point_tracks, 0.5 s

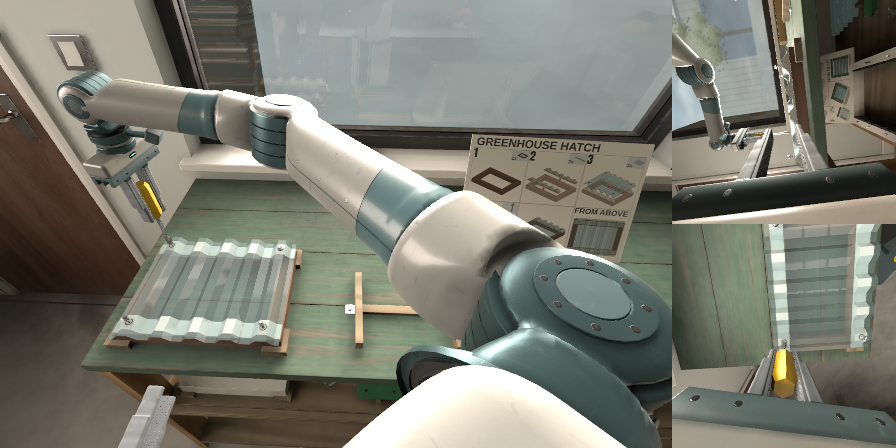R -415 -29 707, -1 72 70, -25 67 -69, 28. L -295 294 521, 4 -70 71, 0 71 70, 40. Base. Head -45 44. Camera 642, 0 -72 -70
0: (128.3, 165.7, 0.623)
1: (159.2, 203.7, 0.724)
2: (145.3, 217.3, 0.690)
10: (120.2, 493.1, 0.435)
11: (165.5, 404.0, 0.542)
12: (151.3, 392.5, 0.500)
base: (0.000, 0.000, 0.000)
head: (-0.786, 0.768)

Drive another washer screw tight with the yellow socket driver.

0: (128.9, 165.6, 0.624)
1: (157.3, 210.3, 0.707)
2: (148.2, 210.6, 0.706)
10: (120.2, 493.3, 0.435)
11: (165.5, 404.1, 0.542)
12: (151.3, 392.6, 0.499)
